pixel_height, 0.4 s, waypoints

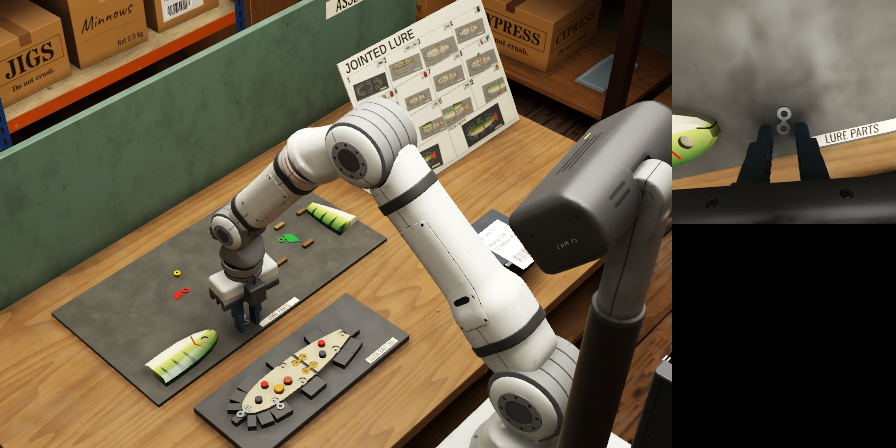R -152 1292 1225, 1 100 -1, 80 0 60, 20. Base. Camera 1312, 0 66 75, 100 0 0

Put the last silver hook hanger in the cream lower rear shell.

R246316028500500500490 B500500500
